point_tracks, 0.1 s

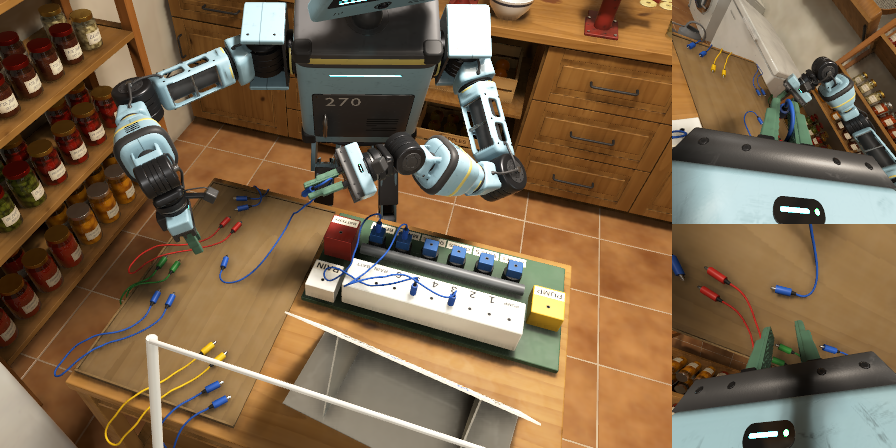R -316 41 1225, 18 65 74, 31 68 -67, 31. L -50 -70 1109, -92 37 -10, -38 -92 11, 13. Base. Camera 1023, 1 -68 -73
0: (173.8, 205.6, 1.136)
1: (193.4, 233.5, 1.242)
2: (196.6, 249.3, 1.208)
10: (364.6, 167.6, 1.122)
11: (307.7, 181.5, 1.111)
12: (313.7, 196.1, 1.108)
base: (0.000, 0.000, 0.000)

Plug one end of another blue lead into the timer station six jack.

0: (189.2, 196.0, 1.155)
1: (204.8, 227.6, 1.256)
2: (205.2, 242.9, 1.220)
10: (364.6, 167.6, 1.122)
11: (308.9, 184.3, 1.110)
12: (312.6, 193.3, 1.108)
